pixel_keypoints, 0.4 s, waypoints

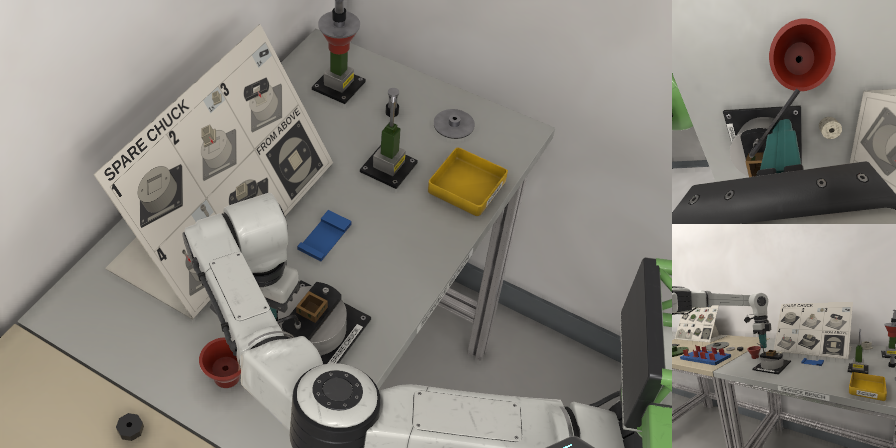R -107 145 1482, 0 64 77, -90 -33 28, 0. Base. Camera 1320, 0 -64 -77

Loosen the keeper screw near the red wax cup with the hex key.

R477600480485673481471664482 B500500500
